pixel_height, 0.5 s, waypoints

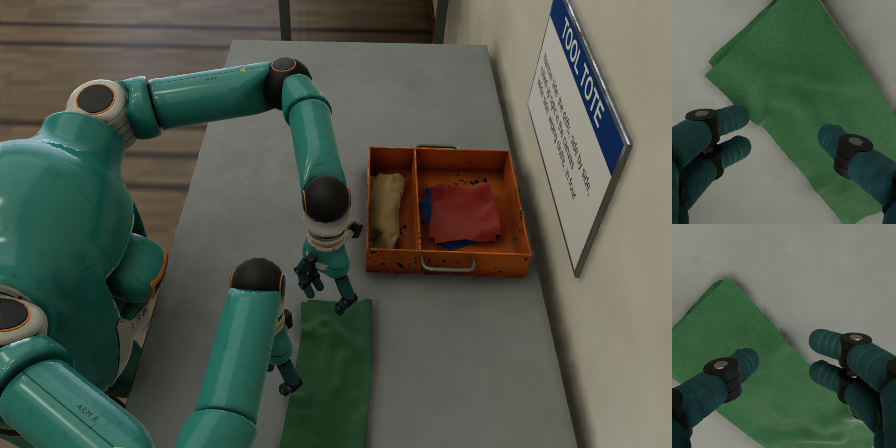R -100 921 563, 2 100 0, -71 2 70, 32, tips 0 -25 145, 12 24 146, -12 24 146. L -17 912 718, -1 100 0, 71 0 -71, 44, tips 0 31 146, 12 -30 146, -12 -29 147. Base. Camera 1022, 0 71 70, 100 0 0

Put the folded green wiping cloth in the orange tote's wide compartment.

R279351104505565489501t500500500i500500500m500500500 L354320112500566499501t500500500i500500500m500500500
